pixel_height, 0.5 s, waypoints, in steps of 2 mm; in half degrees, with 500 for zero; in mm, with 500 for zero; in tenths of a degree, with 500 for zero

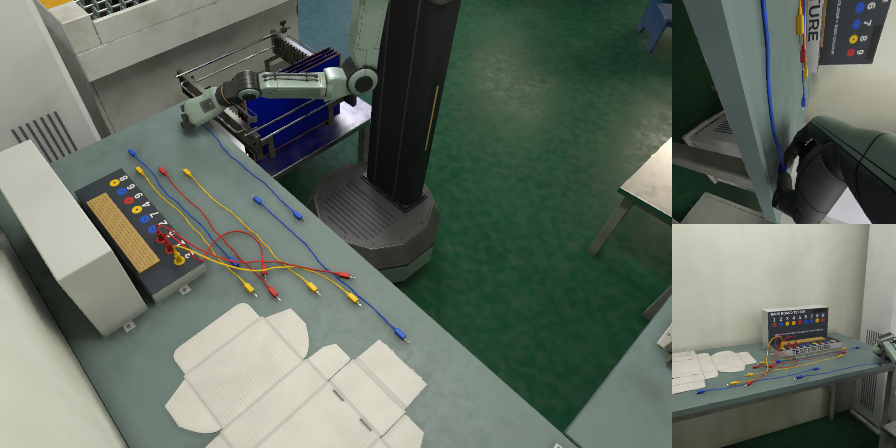R -463 994 1254, -51 61 60, -76 0 -65, 0, tips 21 42 128, 25 69 131, 8 52 82, -13 49 74. Base. Camera 1761, 0 78 63, 100 0 0

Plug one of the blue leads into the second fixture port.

R192115389499500499500t505524485i505476483m500501494r500502494
